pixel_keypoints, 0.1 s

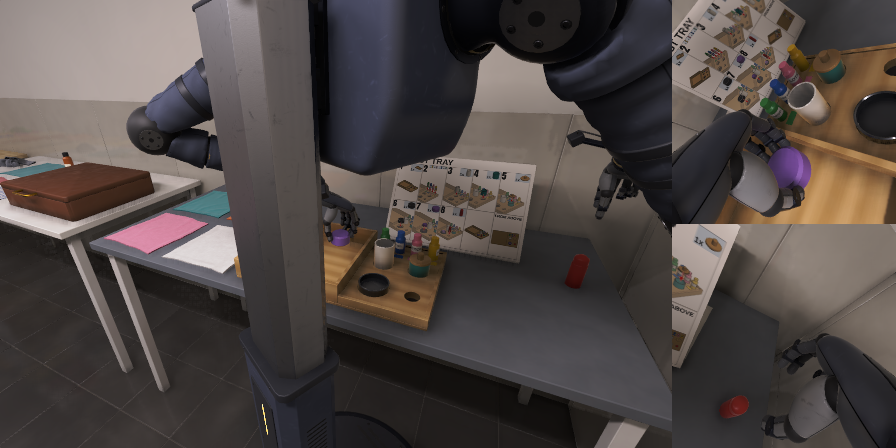R 636 -38 765, 2 90 44, 63 -35 69, 60, tips 15 9 125, 24 84 126, 7 84 126, -10 40 66, -21 39 60. L 14 30 889, 1 90 44, -90 20 -38, 47, tips 15 -15 124, 21 -77 125, 4 -78 125, -12 -71 122, -28 -73 109. Base. Camera 534, -2 -90 -43

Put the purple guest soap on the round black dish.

R780401500761484497763466503t500500500i500500500m500500500r500500500l500500500 L509463455500528463518523453t502484497i499510498m500506498r500500500l500500500 B500500500
